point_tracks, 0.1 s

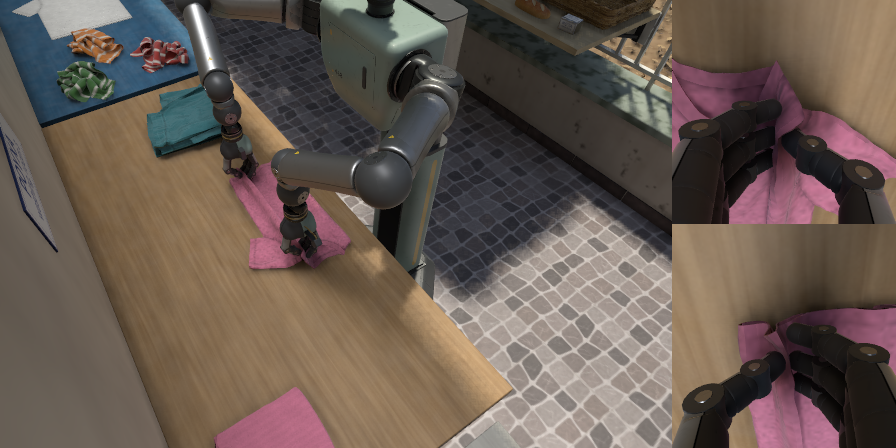R -292 -157 1448, 1 64 77, 84 -43 34, 0, tips 0 -7 143, 23 11 146, 0 10 145, -23 11 147. L -96 69 1259, 1 64 77, -83 43 -35, 0, tips 0 7 142, 23 -11 146, 0 -11 145, -23 -11 147. Base. Camera 1898, -1 -64 -77
0: (233.8, 142.4, 1.356)
1: (237.9, 173.5, 1.445)
2: (243.7, 171.0, 1.451)
3: (0.000, -0.007, 0.143)
4: (0.023, 0.011, 0.146)
5: (0.000, 0.010, 0.145)
6: (-0.023, 0.011, 0.147)
10: (295.9, 220.0, 1.167)
11: (296.1, 250.4, 1.256)
12: (302.5, 247.1, 1.263)
13: (0.000, 0.007, 0.142)
14: (0.023, -0.011, 0.146)
15: (0.000, -0.011, 0.145)
16: (-0.023, -0.011, 0.147)
base: (0.000, 0.000, 0.000)

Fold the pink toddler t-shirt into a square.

0: (234.1, 137.5, 1.346)
1: (238.2, 169.2, 1.435)
2: (244.1, 166.6, 1.442)
3: (0.000, 0.004, 0.137)
4: (0.023, 0.012, 0.146)
5: (0.000, -0.005, 0.137)
10: (297.1, 215.3, 1.157)
11: (297.3, 246.3, 1.246)
12: (303.7, 242.9, 1.253)
13: (0.000, -0.004, 0.137)
15: (0.000, 0.004, 0.139)
